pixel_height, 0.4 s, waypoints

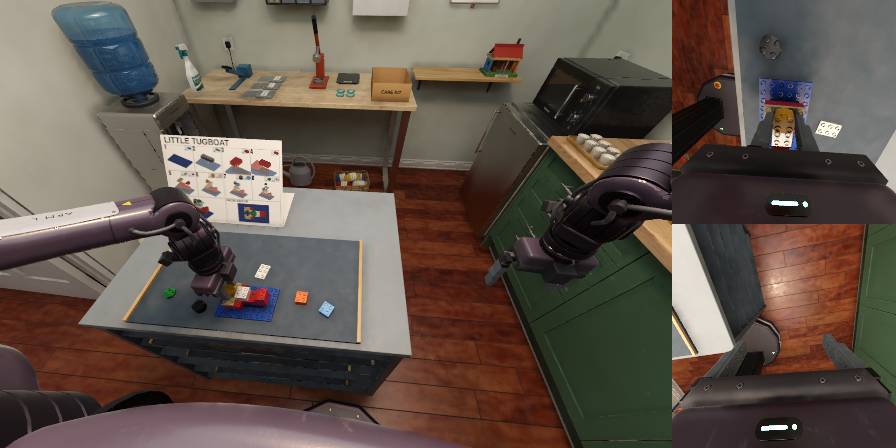R 391 464 247, 0 100 0, 99 0 -16, 110. L -284 587 294, 0 100 0, 9 0 100, 30. Base. Camera 670, 0 75 67, 100 0 0

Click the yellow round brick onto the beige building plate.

R519282206500500500500 L228289078500500500470 B500500500
